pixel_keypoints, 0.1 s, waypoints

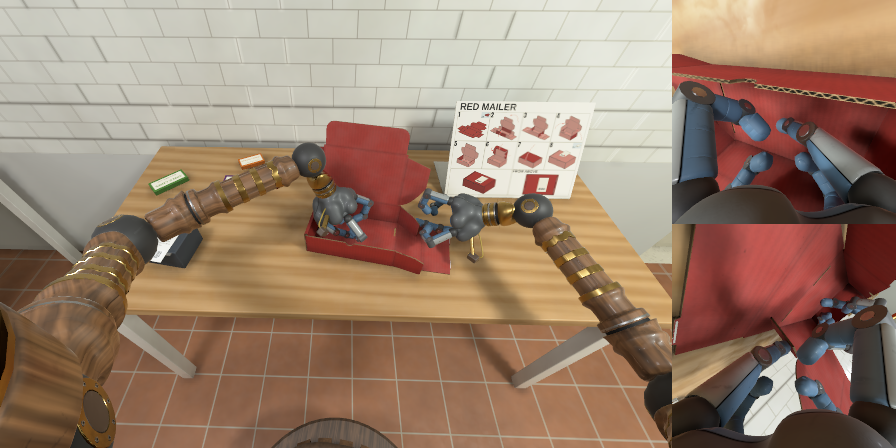R 242 -8 896, -77 8 63, -47 -73 -49, 15, tips 0 0 178, 34 0 132, 0 35 132, -34 0 132. L 46 31 912, 39 65 65, -78 61 -14, 12, tips 0 -2 177, 34 0 132, 0 -34 132, -35 0 132. Base. Camera 729, 0 -65 -76

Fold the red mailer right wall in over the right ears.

R618493487580506496575489494t500500500i500500499m500499500r500500500 L500476505506526501522508507t500528512i499500500r500500500 B500500500
